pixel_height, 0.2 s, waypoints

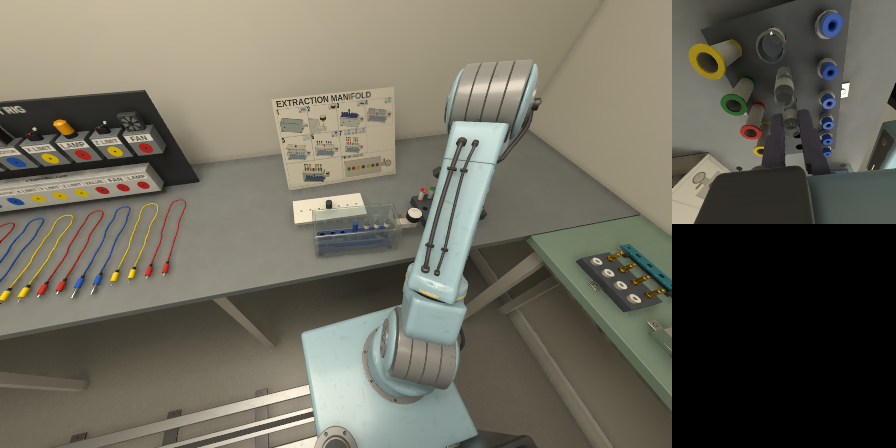R 394 536 546, 0 100 0, 20 0 -98, 15. Base. Head -15 52. Camera 608, 0 79 62, 100 0 0

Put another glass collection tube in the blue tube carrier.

R457191078500500500496 B500500500
